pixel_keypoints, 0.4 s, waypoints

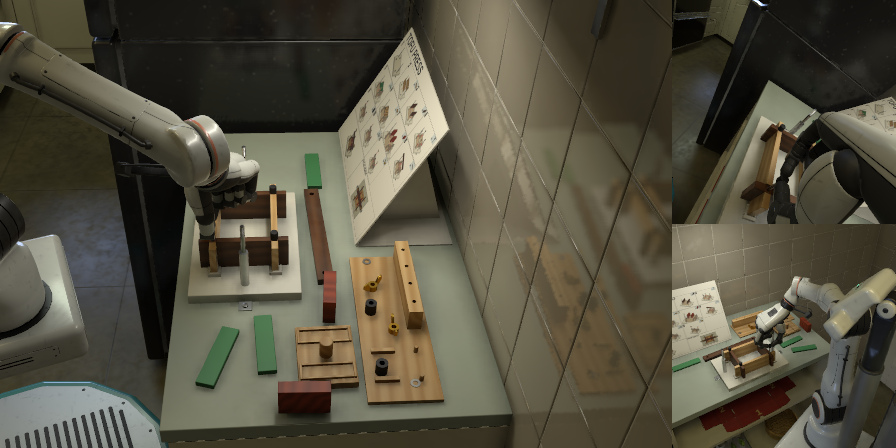R -213 2 1325, -3 75 66, 9 -66 75, 1, tips 25 50 155, 26 80 156, 9 64 89, -14 61 79, -31 60 72. Base. Camera 950, 3 -78 -62

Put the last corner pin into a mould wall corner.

R374431508378515509380506506t501505498i500496498m500500500r500500500l501500500
